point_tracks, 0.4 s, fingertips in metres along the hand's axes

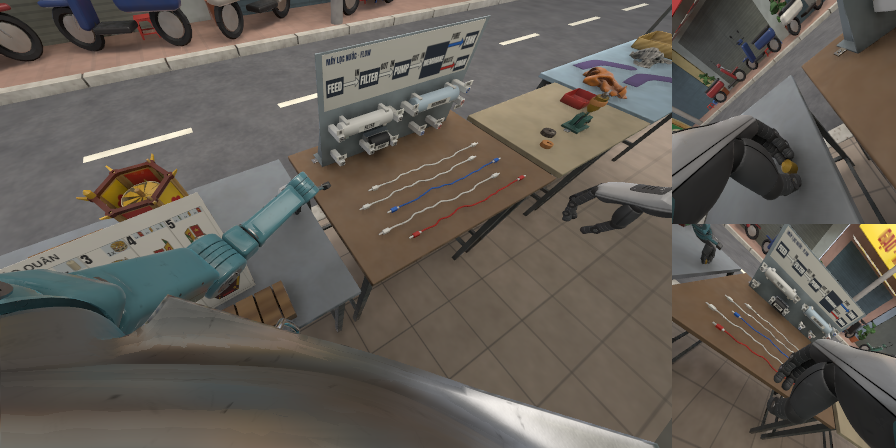R 540 -5 497, 1 53 85, -36 -79 50, 21, tips 15 29 124, 24 65 125, 6 65 125. L -152 -55 799, 0 55 83, 71 59 -39, 23, tips 15 -28 124, 24 -66 125, 7 -66 125. Base. Head 15 56. Camera 647, 0 -56 -83
0: (640.0, 184.2, 0.396)
1: (587.0, 228.4, 0.487)
2: (570.2, 213.8, 0.507)
3 thumb: (0.015, 0.029, 0.124)
4 index: (0.024, 0.065, 0.125)
5 middle: (0.006, 0.065, 0.125)
10: (286.3, 184.0, 0.700)
11: (296.2, 210.9, 0.791)
12: (288.7, 204.2, 0.808)
13 thumb: (0.015, -0.028, 0.124)
14 index: (0.024, -0.066, 0.125)
15 middle: (0.007, -0.066, 0.125)
base: (0.000, 0.000, 0.000)
head: (0.263, 0.978)

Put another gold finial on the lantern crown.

0: (640.0, 184.2, 0.396)
1: (587.2, 228.5, 0.487)
2: (570.1, 213.7, 0.508)
10: (286.3, 184.0, 0.700)
11: (295.2, 210.0, 0.793)
12: (289.7, 205.1, 0.806)
13 thumb: (0.015, -0.033, 0.124)
14 index: (0.024, -0.059, 0.125)
15 middle: (0.007, -0.058, 0.125)
head: (0.261, 0.978)
